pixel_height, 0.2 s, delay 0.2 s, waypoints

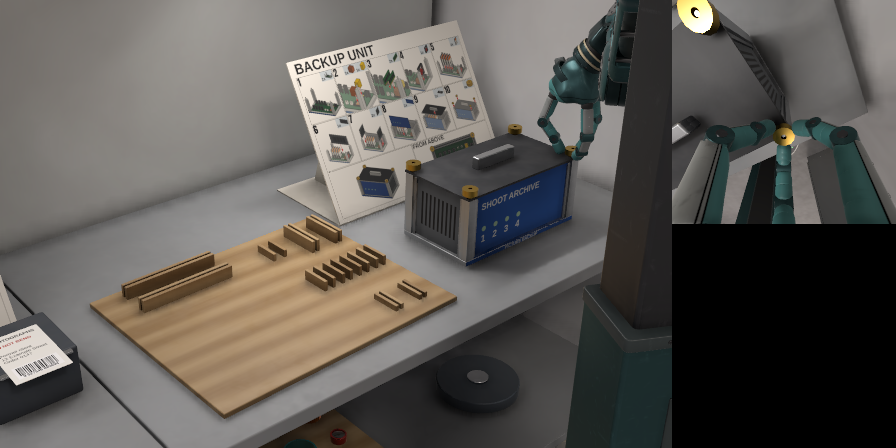R 406 675 1574, 1 100 -1, 93 -1 -36, 24, tips 0 -21 151, 17 10 151, -17 10 151. Base. Camera 816, 0 46 89, 100 1 0

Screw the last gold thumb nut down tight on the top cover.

R572146142500448501482t500512495i484491492m516491492 B500500500
